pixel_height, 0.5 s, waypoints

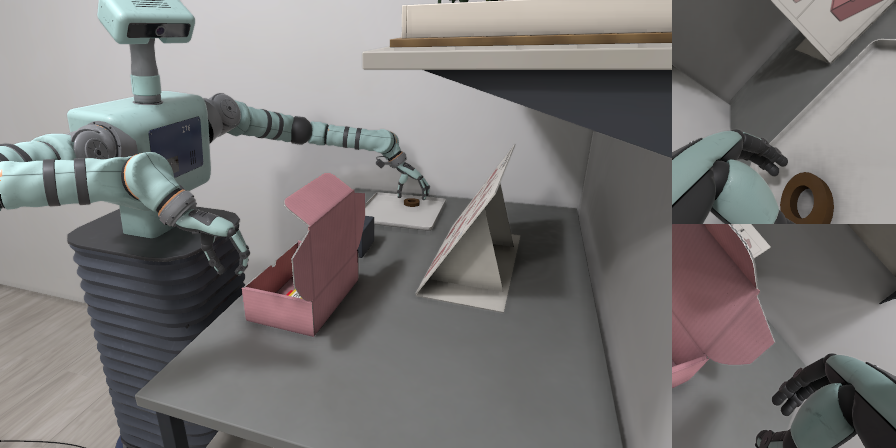R -193 377 723, 17 99 -4, 95 -17 -25, 26, tips 13 20 104, 18 59 106, 4 58 106. L 237 543 1519, 0 100 0, -96 0 29, 69, tips 13 2 104, 18 -80 105, 3 -80 105. Base. Camera 578, -1 39 92, 100 3 0

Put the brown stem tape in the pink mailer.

R229266201500500500500t500499501i500499499 L411200016500500500501t500500500i500500500m500500500 B500500500
